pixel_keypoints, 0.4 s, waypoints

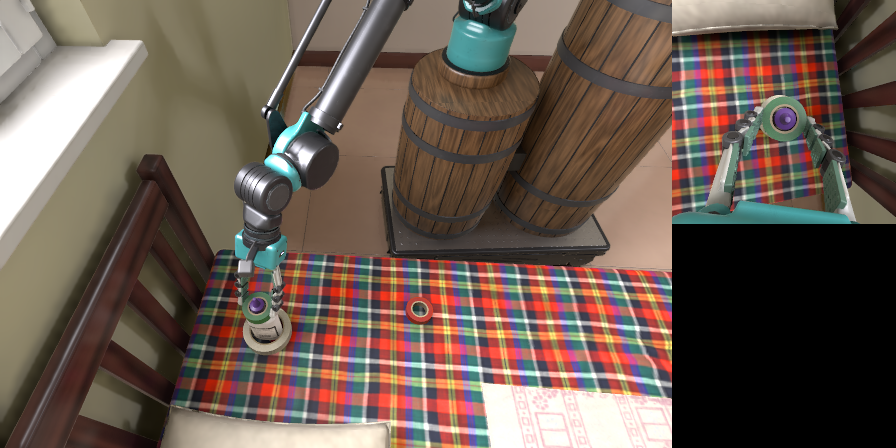R -156 157 763, -14 85 51, -93 -29 24, 59. Camera 851, -2 -60 -80

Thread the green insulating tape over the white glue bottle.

R425544502445627499402602505
